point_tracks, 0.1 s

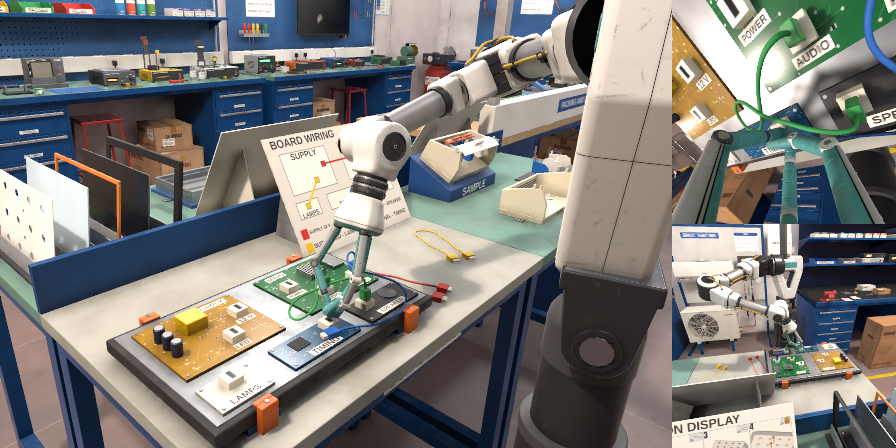R -6 149 867, -28 96 2, 94 28 -20, 9, tips 0 -1 197, -17 -9 191, 12 3 196. Base. Camera 1377, 2 -93 -37
0: (351.9, 243.2, 0.865)
1: (323.5, 309.5, 0.870)
2: (339.9, 314.9, 0.865)
3: (0.000, -0.001, 0.197)
4: (-0.017, -0.009, 0.191)
5: (0.012, 0.003, 0.196)
base: (0.000, 0.000, 0.000)

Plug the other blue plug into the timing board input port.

0: (350.1, 244.6, 0.867)
1: (324.3, 311.7, 0.871)
2: (335.5, 315.4, 0.867)
3: (0.000, -0.003, 0.199)
4: (0.000, 0.000, 0.199)
5: (0.001, 0.000, 0.198)
